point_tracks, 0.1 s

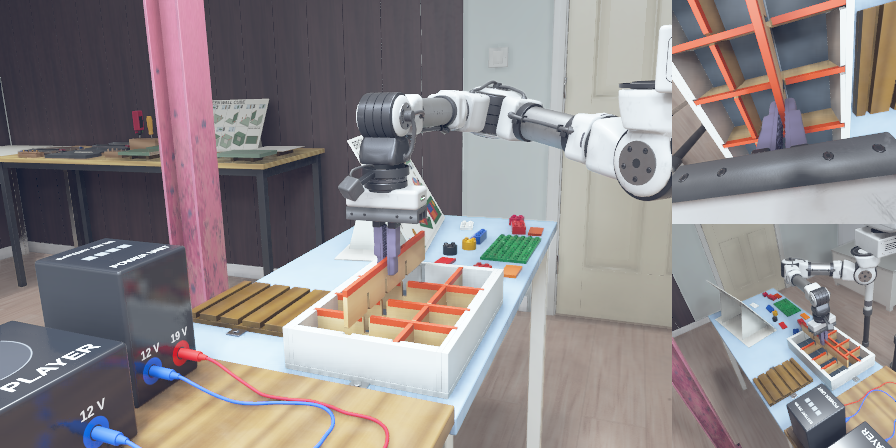R 78 63 914, 4 97 23, -90 -6 43, 5. Base. Camera 385, -4 -97 -23
0: (384.8, 186.4, 0.887)
1: (394.5, 265.5, 0.909)
2: (378.9, 264.0, 0.920)
base: (0.000, 0.000, 0.000)

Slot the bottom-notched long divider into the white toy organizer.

0: (384.9, 190.5, 0.888)
1: (393.0, 269.2, 0.911)
2: (380.6, 267.9, 0.920)
